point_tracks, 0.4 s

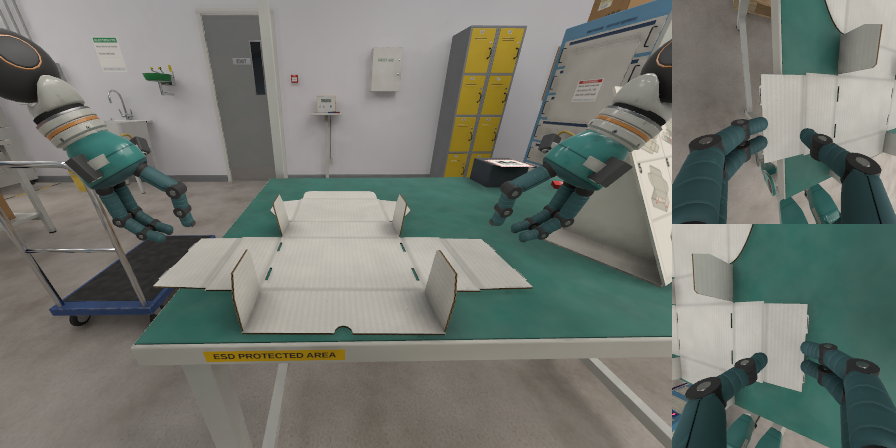R 281 -1 391, -43 72 55, 90 34 26, 36, tips 0 -27 145, 12 26 146, -12 26 147. L -261 1 392, 43 75 50, 90 -36 -24, 35, tips 0 26 146, 12 -26 147, -12 -26 147. Base. Head 0 26. Camera 240, 0 -90 -43
0: (586.4, 157.2, 0.325)
1: (499.1, 216.5, 0.384)
2: (524.2, 228.3, 0.398)
3: (0.000, -0.027, 0.145)
4: (0.012, 0.026, 0.146)
5: (-0.012, 0.026, 0.147)
10: (103.6, 156.7, 0.332)
11: (184.3, 217.3, 0.385)
12: (158.6, 229.5, 0.398)
13: (0.000, 0.026, 0.146)
14: (0.012, -0.026, 0.147)
15: (-0.012, -0.026, 0.147)
base: (0.000, 0.000, 0.000)
head: (-0.001, 0.450)

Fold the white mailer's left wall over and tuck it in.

0: (581.6, 166.2, 0.330)
1: (496.2, 223.2, 0.389)
2: (521.2, 234.7, 0.404)
3: (0.000, -0.027, 0.146)
5: (-0.012, 0.026, 0.146)
10: (108.5, 165.6, 0.338)
11: (187.4, 224.0, 0.391)
12: (161.7, 235.9, 0.404)
